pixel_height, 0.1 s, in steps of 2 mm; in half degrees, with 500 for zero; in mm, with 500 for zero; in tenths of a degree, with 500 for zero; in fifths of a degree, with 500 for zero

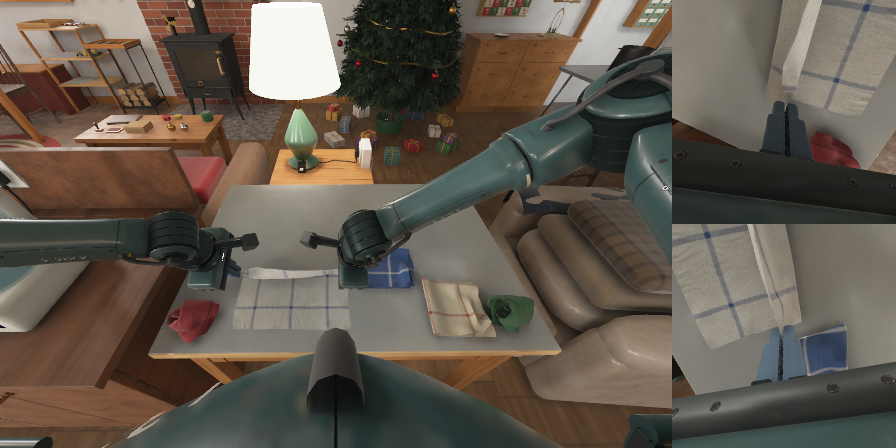R 16 464 316, -14 93 34, -1 -34 94, 2. L -227 464 314, 5 94 35, 1 35 -94, 2. Base. Head 0 45. Camera 1319, 0 71 71, 100 0 0

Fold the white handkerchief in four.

R343277423504500500501 L233278423504500500501 B500500500
